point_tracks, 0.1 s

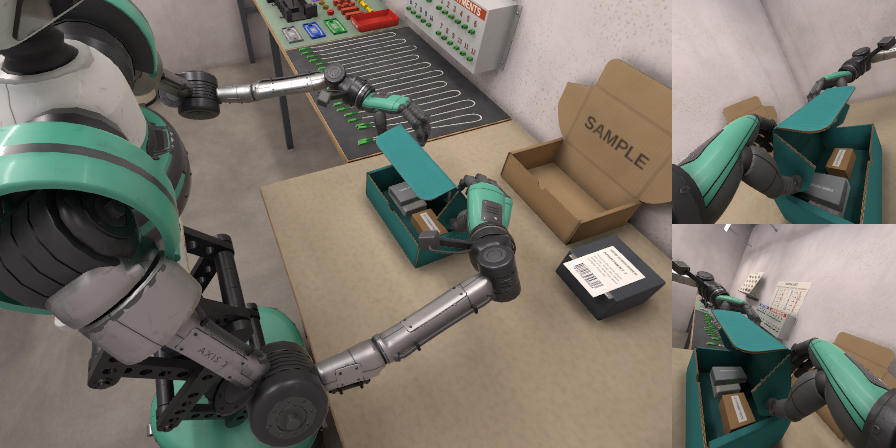R 236 -36 742, -3 -1 100, 28 -96 0, 50, tips 16 13 125, 22 80 125, 4 75 125, -12 75 121, -28 77 110. L 158 -174 862, 45 86 25, -71 18 68, 55, tips 17 -10 125, 21 -82 126, 4 -78 126, -13 -79 122, -28 -81 109. Base. Camera 693, -4 -65 -76
0: (485.9, 200.6, 0.622)
1: (454.5, 221.6, 0.741)
2: (464.6, 186.1, 0.742)
3: (0.016, 0.013, 0.125)
4: (0.022, 0.080, 0.125)
5: (0.004, 0.075, 0.125)
6: (-0.012, 0.075, 0.121)
7: (-0.028, 0.077, 0.110)
10: (383.6, 92.6, 0.832)
11: (392.9, 149.0, 0.887)
12: (421.3, 138.3, 0.837)
13: (0.017, -0.010, 0.125)
14: (0.021, -0.082, 0.126)
15: (0.004, -0.078, 0.126)
16: (-0.013, -0.079, 0.122)
17: (-0.028, -0.081, 0.109)
base: (0.000, 0.000, 0.000)

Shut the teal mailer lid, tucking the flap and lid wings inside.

0: (493.5, 199.2, 0.618)
1: (457.8, 224.2, 0.735)
2: (465.7, 188.0, 0.740)
3: (0.017, 0.012, 0.125)
4: (0.021, 0.078, 0.125)
5: (0.004, 0.076, 0.125)
6: (-0.012, 0.077, 0.121)
7: (-0.028, 0.079, 0.110)
10: (387.0, 88.8, 0.834)
11: (394.6, 145.0, 0.886)
12: (417.4, 138.5, 0.845)
13: (0.016, -0.024, 0.123)
14: (0.021, -0.076, 0.125)
15: (0.004, -0.074, 0.125)
16: (-0.013, -0.074, 0.122)
17: (-0.028, -0.076, 0.109)
base: (0.000, 0.000, -0.001)
